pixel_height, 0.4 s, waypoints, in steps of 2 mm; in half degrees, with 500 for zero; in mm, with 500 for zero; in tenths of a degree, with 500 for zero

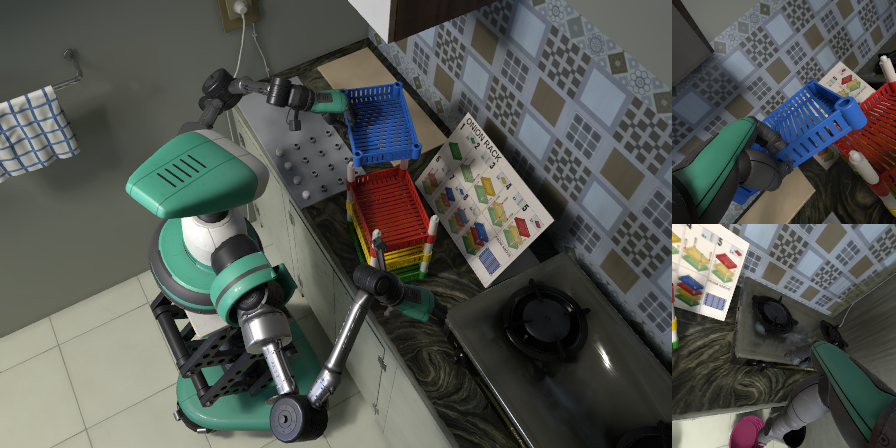R 163 1295 592, 0 100 1, 100 0 -1, 96, tips 15 -12 123, 21 106 124, 4 106 125, -13 107 122, -28 104 102. L 14 1224 1103, 37 93 7, -92 38 -13, 0, tips 15 -42 123, 23 -54 125, 6 -54 126, -10 -43 56, -22 -42 51. Base. Camera 2438, -1 84 54, 100 1 0

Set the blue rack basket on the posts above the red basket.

R413312571500500500500 L347126607500500500501t508455467i493530482m497531475r500500500l500500500 B476417523
